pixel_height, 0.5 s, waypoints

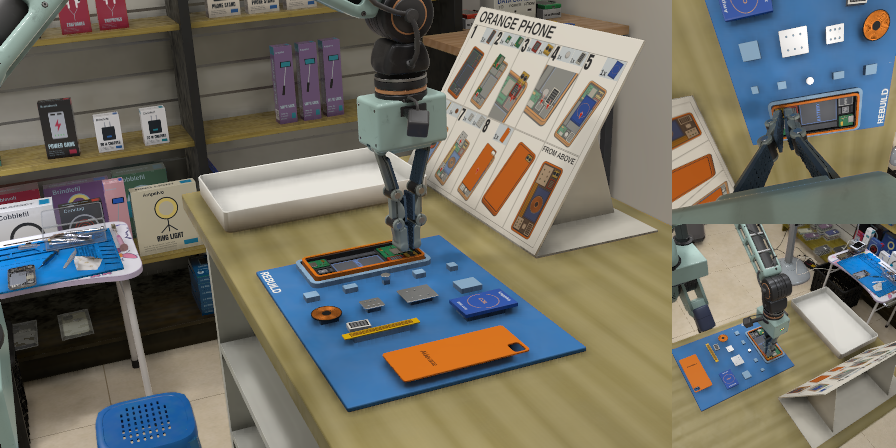R 63 421 1029, 0 100 0, -91 0 -42, 5. Camera 467, -2 36 93, 100 7 0

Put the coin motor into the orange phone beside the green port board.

R396237052500429500517
